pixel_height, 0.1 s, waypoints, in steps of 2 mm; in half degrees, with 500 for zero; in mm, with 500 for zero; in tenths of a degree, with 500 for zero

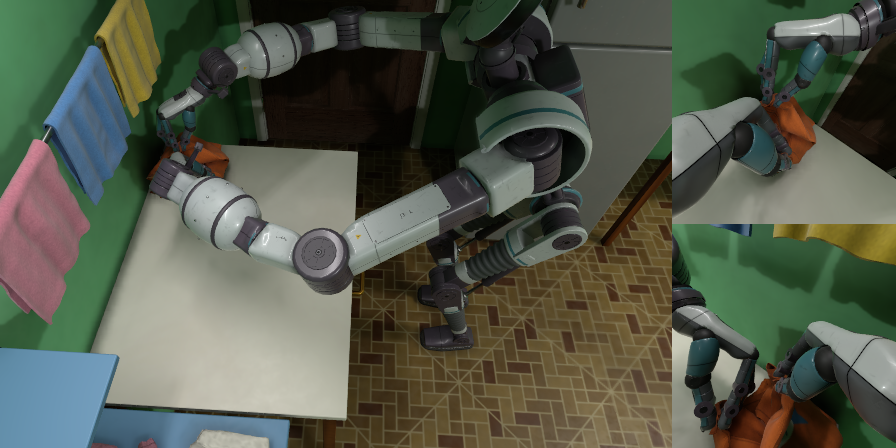R -440 1025 1020, -13 93 -35, -94 -23 -27, 0, tips 21 45 154, 33 61 155, 6 63 153. L -358 1079 963, 46 78 43, 78 -13 -61, 0, tips 19 -45 154, 28 -65 155, 6 -65 155. Base. Camera 1963, 1 81 59, 100 -1 0

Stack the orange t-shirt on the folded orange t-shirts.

R176144469t504529489i496482492m500493497 L202172442497483483500t506468487i501521491m500509495 B500500500
